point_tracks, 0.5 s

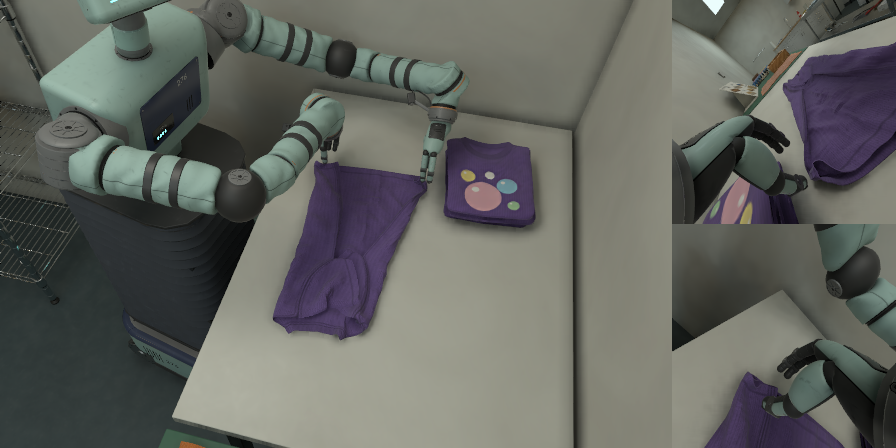R -19 -169 1356, -3 70 72, 27 -68 68, 37, tips 13 15 104, 18 64 106, 3 65 105. L 208 -122 1310, -4 75 66, 21 -64 74, 43, tips 12 -12 105, 18 -67 106, 3 -68 105. Base. Camera 1018, 0 -62 -79
0: (328.3, 109.5, 1.270)
1: (323.6, 159.2, 1.337)
2: (330.4, 144.8, 1.376)
3: (0.013, 0.015, 0.104)
4: (0.018, 0.064, 0.106)
5: (0.003, 0.065, 0.105)
10: (433.8, 124.9, 1.230)
11: (427.0, 162.2, 1.333)
12: (424.4, 178.0, 1.287)
13: (0.012, -0.012, 0.105)
14: (0.018, -0.067, 0.106)
15: (0.003, -0.068, 0.105)
base: (0.000, 0.000, 0.000)

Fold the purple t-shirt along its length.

0: (331.7, 113.0, 1.289)
1: (329.9, 161.1, 1.358)
2: (332.1, 148.3, 1.392)
3: (0.013, 0.018, 0.104)
4: (0.018, 0.059, 0.105)
5: (0.003, 0.063, 0.106)
10: (433.7, 124.9, 1.230)
11: (427.0, 162.1, 1.333)
12: (424.3, 178.1, 1.287)
13: (0.012, -0.011, 0.105)
